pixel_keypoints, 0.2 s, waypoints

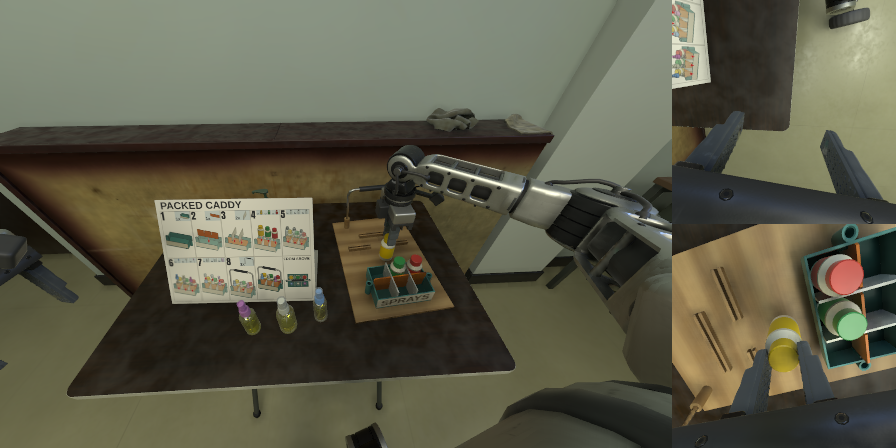R 142 33 594, 0 75 66, 10 66 -74, 27. L -392 130 287, 0 75 66, -12 65 -75, 75. Base. Head -19 41. Camera 528, 0 -75 -66

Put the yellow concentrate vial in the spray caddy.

R562444422553501417555510448 L110562499 B500500500
